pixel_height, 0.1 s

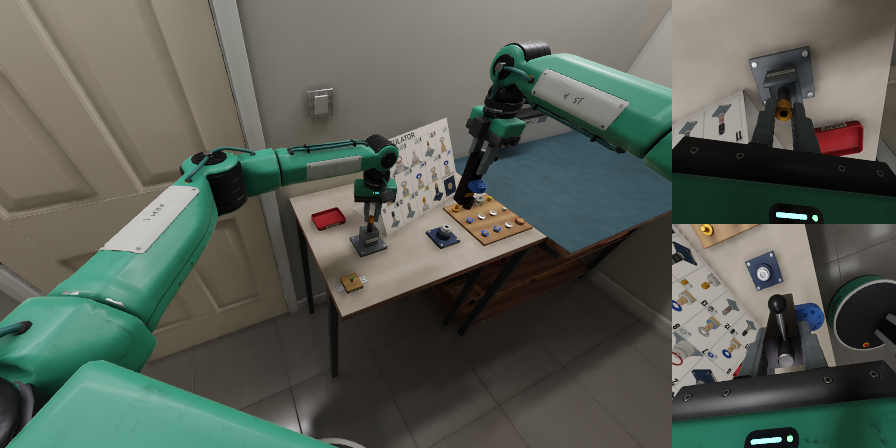R 338 317 546, 0 100 0, 23 0 -97, 32. L 104 505 571, 0 100 0, -100 0 0, 18. Base. Camera 625, 0 68 73, 100 0 0

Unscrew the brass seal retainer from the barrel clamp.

R476164309500500500489 L370216119500443500492 B500500500
